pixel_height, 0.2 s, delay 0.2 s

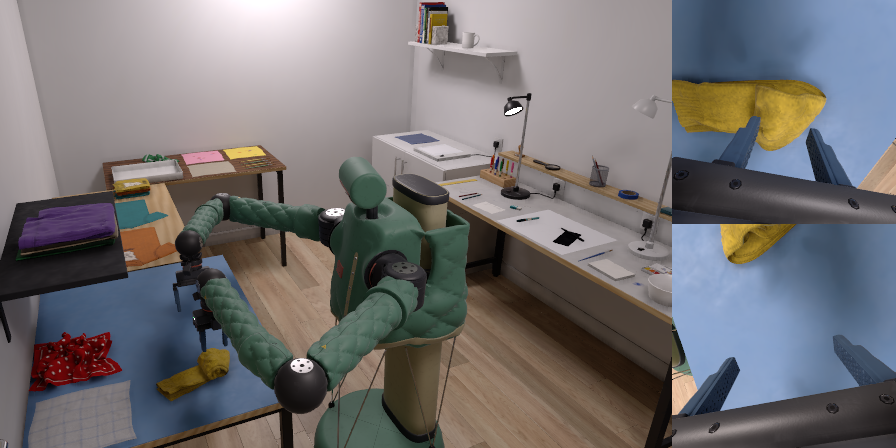R -465 960 1539, 11 95 -29, -94 1 -33, 110. L -370 980 1346, -5 100 -3, 86 5 50, 55. Base. Camera 1065, 0 40 92, 100 0 0

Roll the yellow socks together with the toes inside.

R197304106 L219345074499516503504 B500500500
